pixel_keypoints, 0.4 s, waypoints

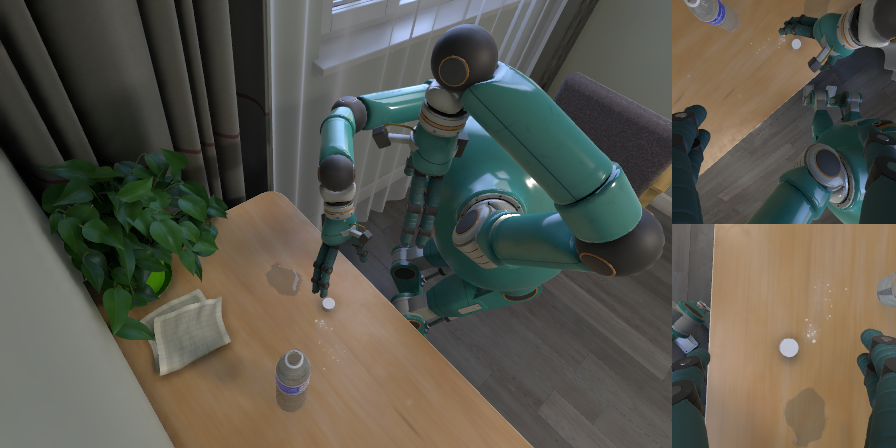R 14 106 909, 6 87 49, -66 40 -64, 126, tips 0 -75 146, 12 74 147, -12 74 147. L 119 -36 642, -11 63 77, 8 -76 64, 126, tips 0 75 145, 12 -74 147, -12 -74 147. Camera 892, 11 -63 -77

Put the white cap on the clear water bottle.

R507538511518555538484619548 L597373500573416500577518501
